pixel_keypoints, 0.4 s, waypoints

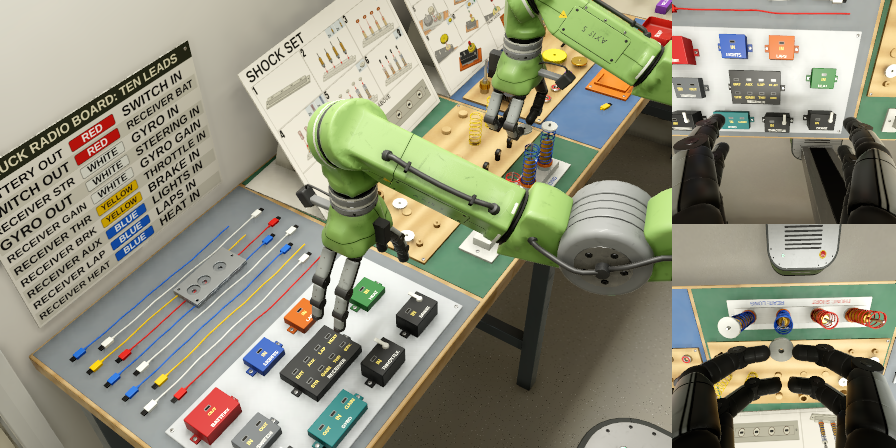R 304 -164 1266, 8 72 69, -61 58 -54, 21, tips 19 -20 130, 18 16 131, -18 11 128, -18 -10 128. L 35 80 1016, 9 72 69, 61 -58 54, 126, tips 18 74 147, 18 -74 147, -18 -74 147, -18 74 147. Base. Camera 910, -8 -72 -69

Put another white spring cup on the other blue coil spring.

R690283499687366496680378502t500503498i500495497m500500500r500500500 L520490499555537499492637499 B500500500
